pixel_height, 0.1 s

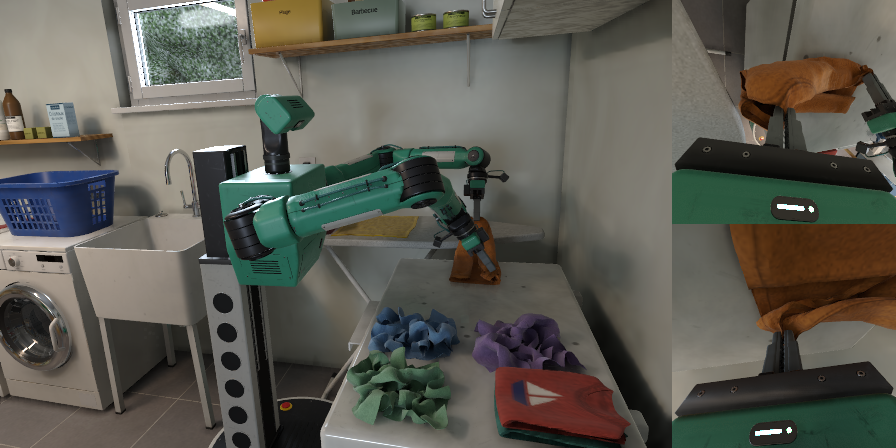R 426 503 1274, 55 83 -12, 23 -1 97, 3. L 458 422 1528, -11 93 -36, -25 -37 -89, 4. Base. Camera 551, -2 26 97, 100 6 0

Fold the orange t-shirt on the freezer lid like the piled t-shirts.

R488269037497500488499 L476217129500500500499 B500500500
